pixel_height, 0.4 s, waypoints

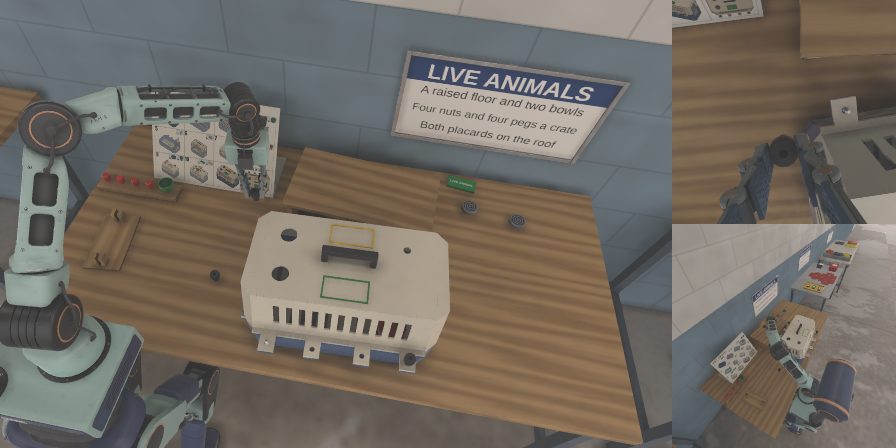R -167 909 758, 1 100 -1, 100 -1 -2, 26. Base. Camera 1192, 4 81 58, 100 -5 0

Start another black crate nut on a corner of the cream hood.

R278196261500448500490 B500500500
